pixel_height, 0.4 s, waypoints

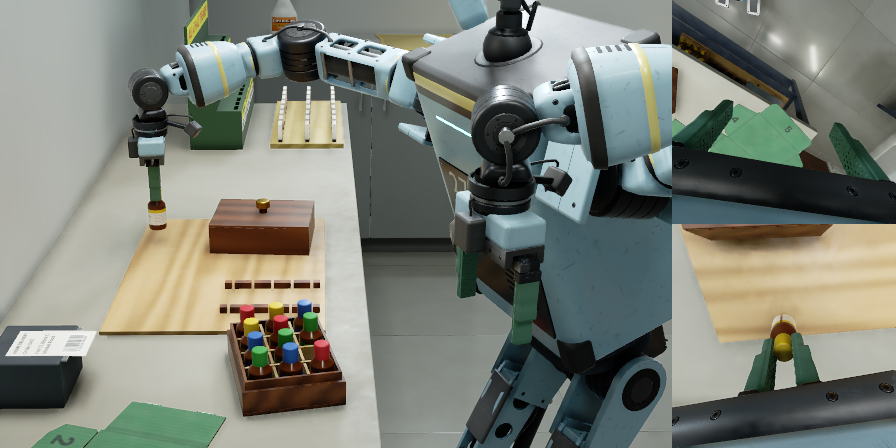R -356 647 1812, 0 100 1, 14 1 -99, 19. L 172 477 960, 0 100 0, 36 0 -93, 110. Base. Camera 761, 0 37 93, 100 0 0

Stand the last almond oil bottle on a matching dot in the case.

R164168180500500500481 L492308283 B500500500
